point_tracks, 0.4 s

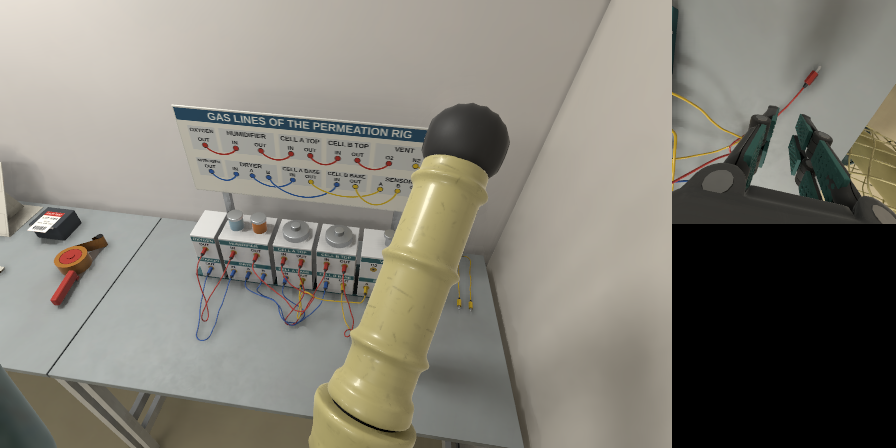R 160 340 1068, -4 73 68, -4 68 -73, 26. Camera 1945, 3 -73 -68
0: (396.5, 317.1, 0.986)
1: (389.6, 333.1, 1.085)
2: (390.7, 347.4, 1.051)

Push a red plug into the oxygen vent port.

0: (410.6, 336.5, 1.005)
1: (405.4, 350.9, 1.103)
2: (401.4, 364.3, 1.072)
